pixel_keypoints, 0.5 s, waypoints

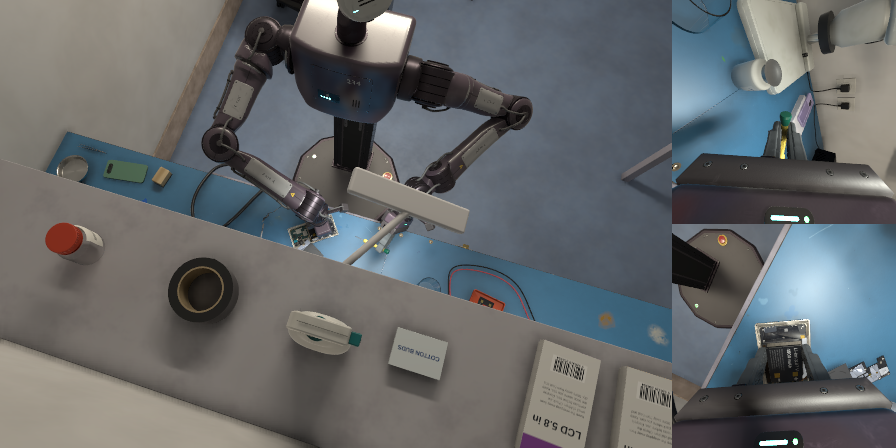R -45 9 1493, 9 25 96, 34 90 -26, 50. L 138 73 1324, -47 81 36, -50 9 -86, 8. Base. Camera 1459, 0 -28 -96

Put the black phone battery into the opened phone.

R481489502482486503490519501 L564486500543535503545533497
